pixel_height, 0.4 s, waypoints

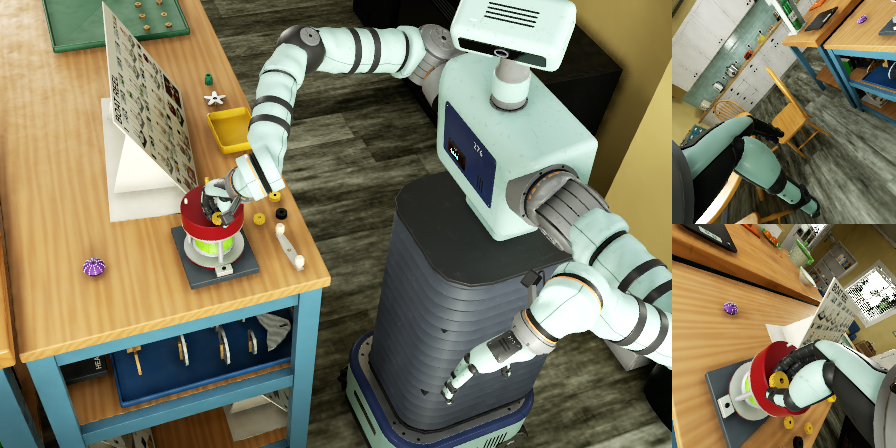R -137 1035 972, 1 100 1, -73 0 68, 18, tips 15 26 104, 21 56 106, 6 57 106. L 277 940 584, 0 100 0, 92 0 39, 81, tips 13 10 103, 18 -89 104, 3 -90 105. Base. Camera 1188, 6 73 68, 100 -8 0

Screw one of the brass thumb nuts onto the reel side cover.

R220216156498428500507t498496499i499503499m500504500 L477381249 B500500500
